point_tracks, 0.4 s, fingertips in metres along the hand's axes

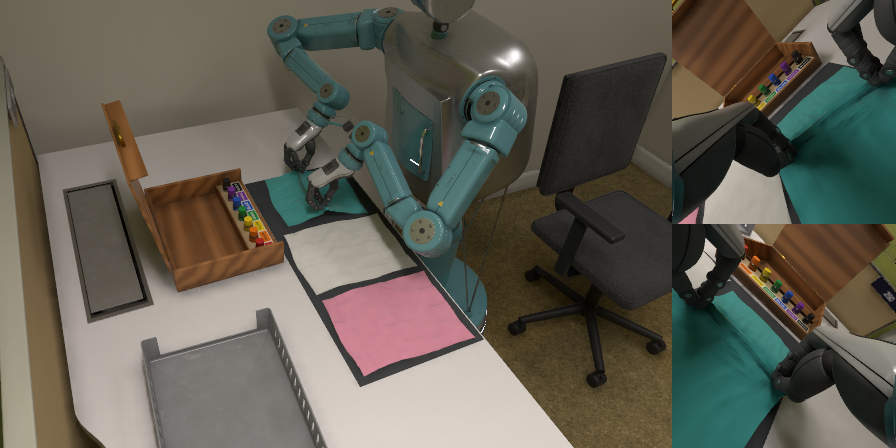R -100 -150 1579, -5 78 62, -87 27 -41, 0, tips 12 38 122, 20 42 123, 3 46 124. L -38 -53 1472, -8 74 67, 93 -18 32, 0, tips 12 -39 122, 21 -43 123, 4 -53 123. Base. Camera 955, 5 -76 -65
0: (299.0, 129.8, 1.504)
1: (301.7, 167.6, 1.583)
2: (295.2, 169.3, 1.574)
3 thumb: (0.012, 0.038, 0.122)
4 index: (0.020, 0.042, 0.123)
5 middle: (0.003, 0.046, 0.124)
10: (323.3, 164.4, 1.392)
11: (323.7, 201.5, 1.475)
12: (316.4, 202.9, 1.469)
13 thumb: (0.012, -0.039, 0.122)
14 index: (0.021, -0.043, 0.123)
15 middle: (0.004, -0.053, 0.123)
base: (0.000, 0.000, 0.000)

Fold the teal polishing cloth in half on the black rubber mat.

0: (298.9, 122.5, 1.491)
1: (301.7, 160.9, 1.569)
2: (295.1, 162.6, 1.561)
3 thumb: (0.018, 0.061, 0.112)
4 index: (0.019, 0.027, 0.114)
5 middle: (0.005, 0.036, 0.119)
10: (323.8, 156.3, 1.377)
11: (324.3, 194.6, 1.460)
12: (316.9, 195.9, 1.453)
13 thumb: (0.018, -0.063, 0.111)
14 index: (0.018, -0.027, 0.114)
15 middle: (0.005, -0.048, 0.120)
